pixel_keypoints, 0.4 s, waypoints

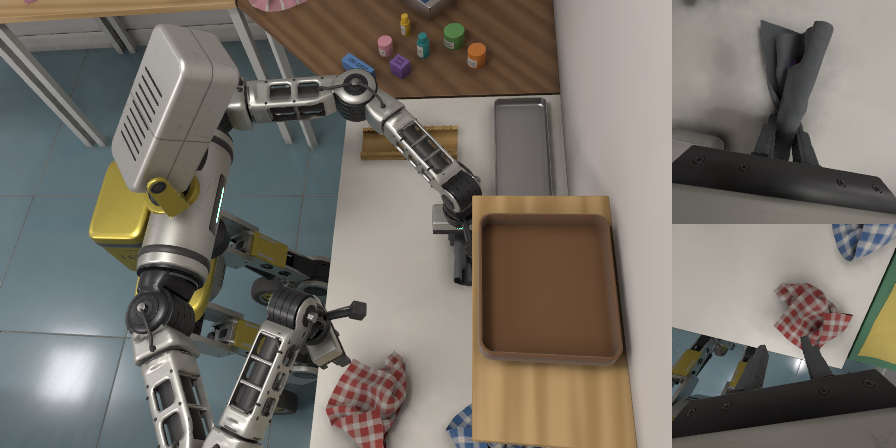R 4 225 1097, 34 45 83, 37 74 -56, 46. L 270 34 1309, 17 45 88, -98 0 19, 20. Base. Camera 1222, -17 -45 -88

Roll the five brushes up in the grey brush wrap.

R477652500 L623484501615522500630522502
